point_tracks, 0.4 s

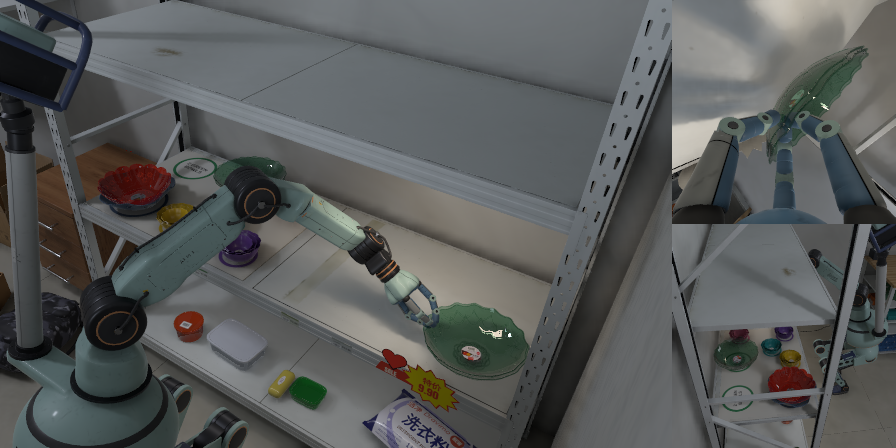R 238 242 1421, 66 75 0, 53 -46 -71, 5, tips 0 -14 147, 7 5 147, -7 5 148. Base. Camera 1070, 4 -82 -58
0: (398.5, 283.7, 1.421)
1: (426.9, 321.5, 1.430)
2: (433.3, 318.2, 1.413)
3: (0.000, -0.014, 0.147)
4: (0.007, 0.005, 0.147)
5: (-0.007, 0.005, 0.148)
base: (0.000, 0.000, 0.000)

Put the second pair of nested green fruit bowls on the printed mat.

0: (398.7, 280.6, 1.415)
1: (424.9, 319.7, 1.431)
2: (436.2, 313.8, 1.400)
3: (0.000, 0.011, 0.132)
4: (-0.020, -0.011, 0.123)
5: (0.022, -0.013, 0.122)
